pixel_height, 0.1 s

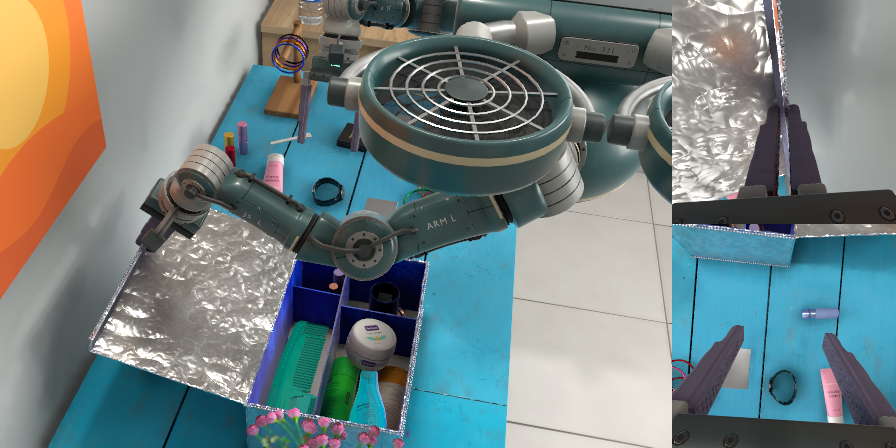R 17 831 1177, -9 91 -40, -98 -1 20, 80. L -248 851 933, -46 82 33, -83 -53 16, 7. Camera 1041, 2 65 76, 100 -4 0

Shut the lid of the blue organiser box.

R328139210 L157224229511507507499
